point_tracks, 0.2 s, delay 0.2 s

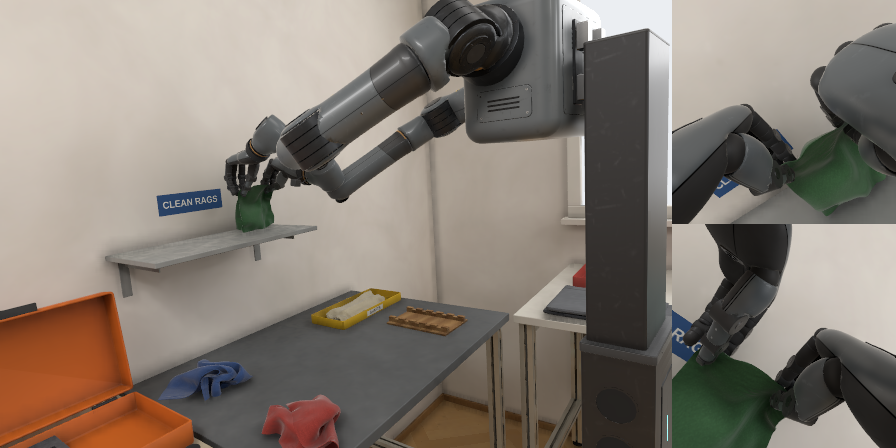R -206 -113 1341, -62 55 56, -51 -82 25, 0, tips 17 34 123, 24 50 125, 6 48 125, -13 48 121. L -260 -95 1271, -18 90 40, 75 39 -54, 0, tips 14 -38 124, 24 -52 125, 6 -55 127, -13 -47 121. Base. Camera 502, -8 -99 -13
0: (287.7, 158.7, 1.274)
1: (266.4, 187.2, 1.339)
2: (263.2, 181.7, 1.344)
3: (0.017, 0.034, 0.123)
4: (0.024, 0.050, 0.125)
5: (0.006, 0.048, 0.125)
6: (-0.013, 0.048, 0.121)
10: (246.1, 147.3, 1.223)
11: (243.8, 190.1, 1.266)
12: (239.2, 187.6, 1.276)
13: (0.014, -0.038, 0.124)
14: (0.024, -0.052, 0.125)
15: (0.006, -0.055, 0.127)
16: (-0.013, -0.047, 0.121)
base: (0.000, 0.000, 0.000)

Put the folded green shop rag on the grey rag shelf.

0: (295.4, 165.3, 1.260)
1: (273.1, 193.3, 1.325)
2: (269.9, 187.7, 1.330)
3: (0.021, 0.064, 0.110)
4: (0.022, 0.031, 0.116)
5: (0.006, 0.039, 0.120)
6: (-0.012, 0.048, 0.121)
10: (254.1, 153.8, 1.207)
11: (251.0, 196.8, 1.250)
12: (246.3, 194.1, 1.261)
13: (0.021, -0.070, 0.109)
14: (0.022, -0.033, 0.116)
15: (0.006, -0.041, 0.119)
16: (-0.013, -0.048, 0.121)
